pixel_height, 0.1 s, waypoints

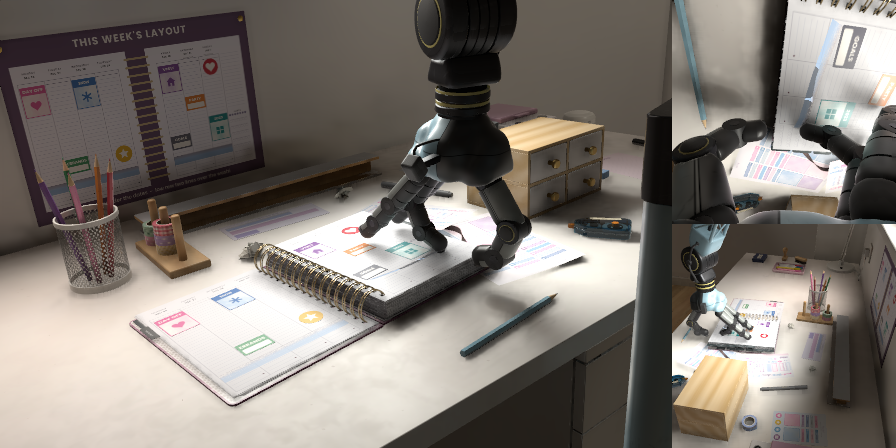R 120 331 728, -3 100 4, -70 -6 71, 40, tips 0 -33 158, 30 123 159, 0 30 160, -30 123 159. Base. Camera 361, -3 36 93, 100 9 0

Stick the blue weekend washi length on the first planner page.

R457254030500508500501t500500500i500503497m500501500r500502498 B501500500
